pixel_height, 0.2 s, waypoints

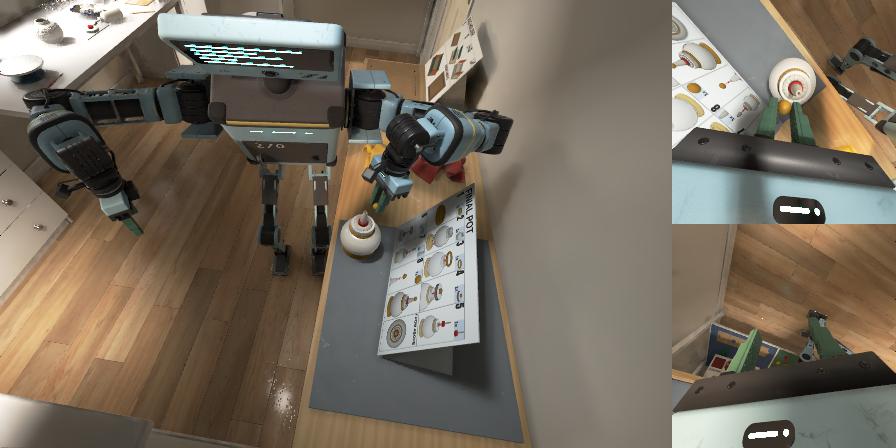R -484 664 476, 0 100 -1, -50 1 87, 66. L 138 617 515, -15 99 -8, -44 1 90, 19. Base. Camera 853, 4 81 59, 100 -5 0

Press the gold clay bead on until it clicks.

R134219188 L368201229501506500493 B500500500
